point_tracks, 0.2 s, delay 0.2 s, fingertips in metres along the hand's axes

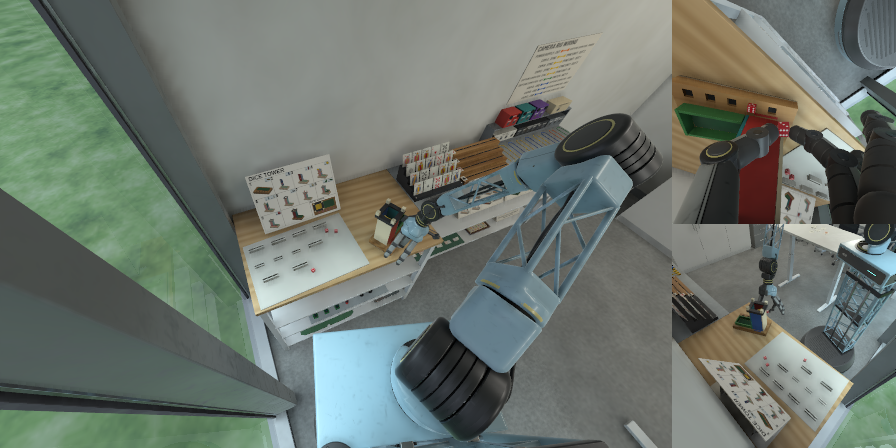R 290 71 1162, -25 46 85, -46 72 -52, 12, tips 0 -19 176, 30 106 171, 0 16 178, -30 107 170. Camera 1087, 0 -60 -80
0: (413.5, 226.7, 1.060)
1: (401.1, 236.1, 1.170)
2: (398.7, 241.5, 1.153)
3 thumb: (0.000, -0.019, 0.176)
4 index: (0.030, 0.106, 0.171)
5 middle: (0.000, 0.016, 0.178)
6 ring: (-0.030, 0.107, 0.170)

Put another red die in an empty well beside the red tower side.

0: (407.7, 228.9, 1.105)
1: (396.8, 237.6, 1.216)
2: (394.6, 240.5, 1.207)
3 thumb: (0.000, -0.015, 0.174)
5 middle: (0.000, 0.010, 0.176)
6 ring: (-0.030, 0.106, 0.171)
